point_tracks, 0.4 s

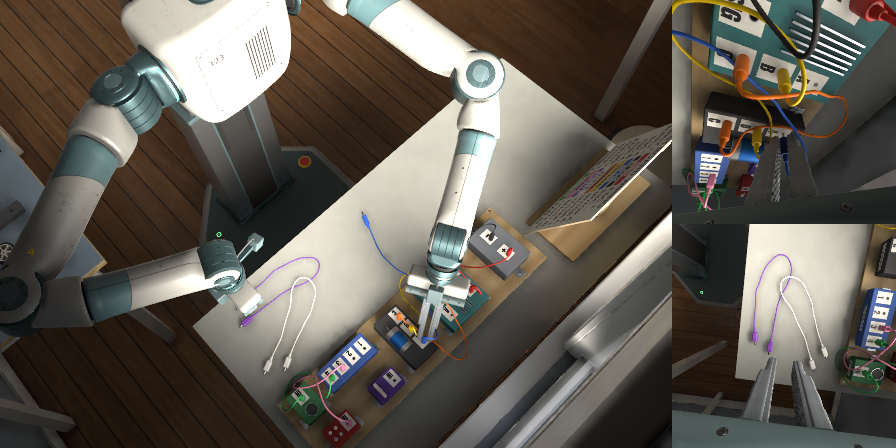R -194 169 1443, 7 38 92, 67 67 -33, 22. L 204 249 1521, -11 83 55, 95 25 -18, 10. Base. Camera 1589, -7 -38 -92
0: (233.4, 284.9, 1.332)
1: (239.2, 294.5, 1.450)
2: (251.3, 308.1, 1.436)
10: (434.8, 291.9, 1.455)
11: (431.2, 334.6, 1.518)
12: (418.1, 330.9, 1.523)
base: (0.000, 0.000, 0.000)

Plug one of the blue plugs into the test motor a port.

0: (233.4, 285.1, 1.332)
1: (239.2, 294.6, 1.450)
2: (251.3, 308.2, 1.436)
10: (434.4, 293.5, 1.468)
11: (428.5, 335.0, 1.532)
12: (420.0, 332.6, 1.536)
